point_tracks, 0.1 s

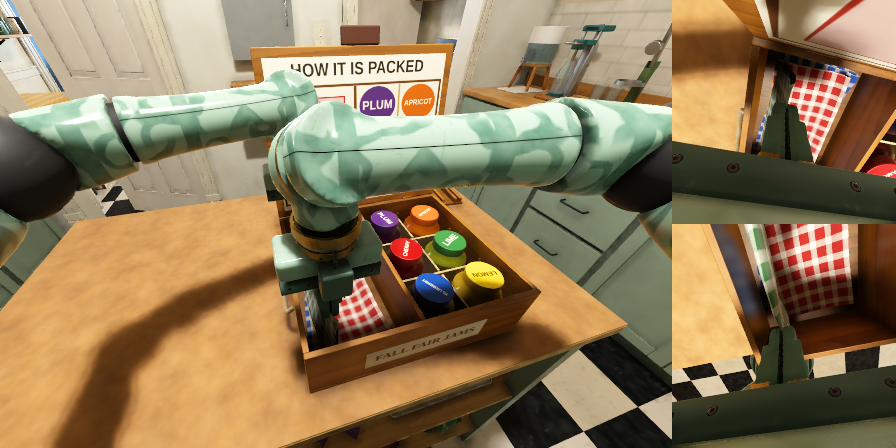R -10 110 342, 0 78 62, 96 -17 21, 2. L -63 -1 487, -1 78 63, 96 -17 22, 2. Base. Head 0 38. Camera 437, 0 -79 -62
0: (325.7, 238.7, 0.267)
1: (319.8, 307.1, 0.339)
2: (335.6, 303.3, 0.344)
10: (296.5, 164.2, 0.412)
11: (307.7, 221.4, 0.489)
12: (296.4, 223.3, 0.485)
base: (0.000, 0.000, 0.000)
head: (0.001, 0.665)

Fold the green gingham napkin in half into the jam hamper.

0: (325.7, 238.7, 0.267)
1: (320.5, 307.0, 0.339)
2: (335.0, 303.5, 0.344)
10: (296.4, 164.2, 0.412)
11: (307.2, 221.4, 0.489)
12: (296.8, 223.2, 0.485)
head: (0.004, 0.664)
